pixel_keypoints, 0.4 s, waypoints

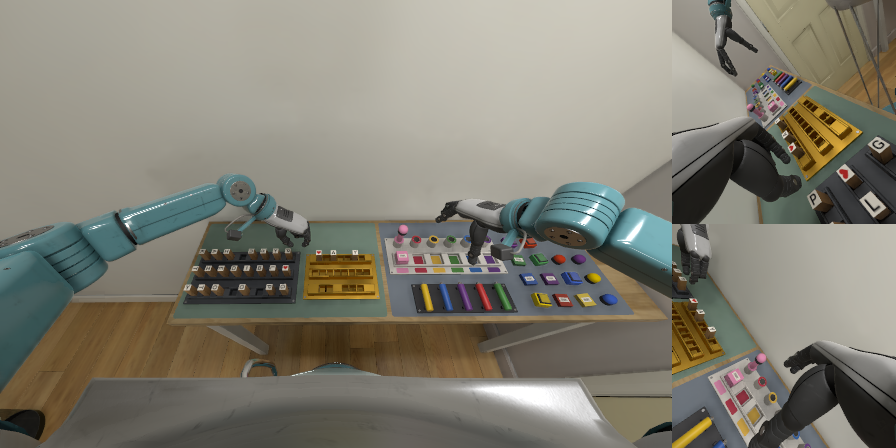R 272 31 508, 0 60 80, -29 -76 58, 96, tips 15 -12 123, 21 106 124, 4 106 125. L -108 55 624, 0 60 80, -100 1 0, 10, tips 15 -29 124, 16 -65 126, 7 -43 73. Base. Head 0 53. Camera 625, 0 -61 -80

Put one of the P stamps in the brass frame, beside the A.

R645465501 L442500550444537542457537542t500501500i500500500m500500500
